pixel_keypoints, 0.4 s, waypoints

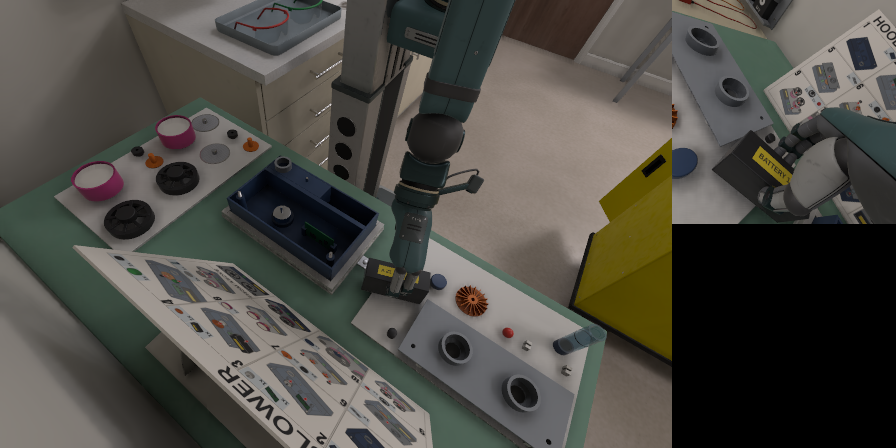R 107 87 552, -9 57 81, -24 78 -58, 35, tips 15 21 125, 24 71 126, 6 71 126. Base. Camera 563, 6 -58 -81

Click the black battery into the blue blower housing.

R582514494563557486560586505t502527492i498484496m499485494 B500500500
